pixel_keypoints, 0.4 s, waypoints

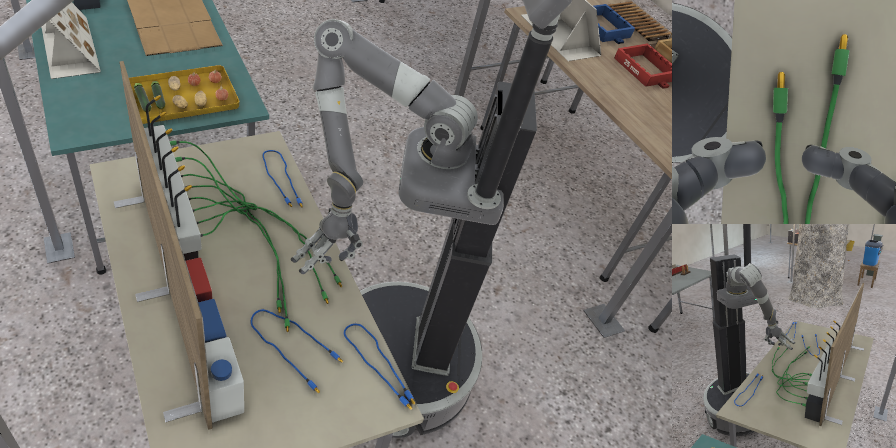R -3 111 2072, -11 84 53, -89 16 -43, 26, tips 0 -26 158, 30 122 159, 0 24 160, -30 123 159. Base. Camera 2454, 9 -68 -73

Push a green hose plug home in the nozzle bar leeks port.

R502509501505555501491559501t500500500i500503497m500500500r500502498 B500500500
